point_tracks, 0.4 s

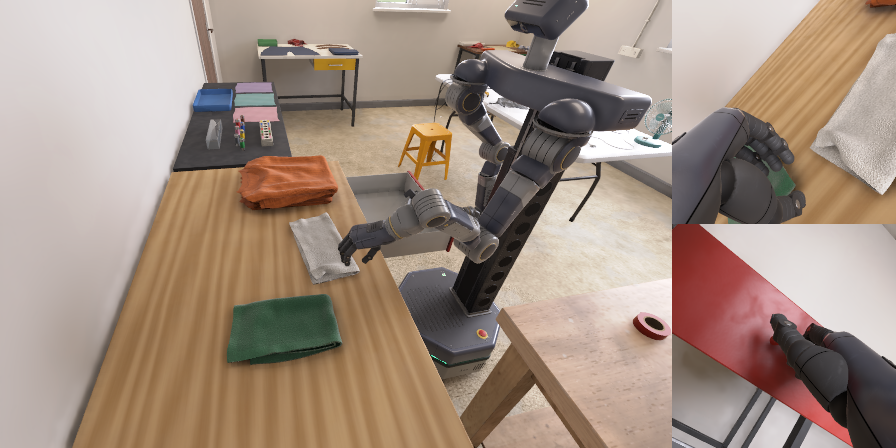R 442 -12 1403, -88 46 13, -43 -64 -64, 0, tips 64 96 80, 23 88 107, 5 84 111, -14 88 108, -36 115 94. L 55 85 828, -21 75 62, 97 25 3, 28, tips 15 -25 124, 21 -68 125, 4 -69 125, -13 -69 122, -28 -70 110. Base. Camera 1507, 4 -78 -62
0: (460.5, 207.4, 1.387)
1: (435.7, 221.6, 1.409)
2: (434.7, 218.7, 1.396)
3: (0.064, 0.096, 0.080)
4: (0.023, 0.088, 0.107)
5: (0.005, 0.084, 0.111)
6: (-0.014, 0.088, 0.108)
7: (-0.036, 0.115, 0.094)
10: (368.7, 220.9, 0.753)
11: (365.0, 258.1, 0.828)
12: (347.2, 253.6, 0.827)
13: (0.015, -0.025, 0.124)
14: (0.021, -0.068, 0.125)
15: (0.004, -0.069, 0.125)
16: (-0.013, -0.069, 0.122)
17: (-0.028, -0.070, 0.110)
base: (0.000, 0.000, 0.000)

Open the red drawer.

0: (460.3, 207.6, 1.387)
1: (435.5, 221.6, 1.408)
2: (434.5, 218.6, 1.395)
3: (0.064, 0.096, 0.079)
4: (0.023, 0.086, 0.107)
6: (-0.014, 0.085, 0.108)
7: (-0.036, 0.116, 0.094)
10: (369.0, 220.7, 0.753)
11: (365.3, 257.9, 0.828)
12: (347.3, 253.4, 0.827)
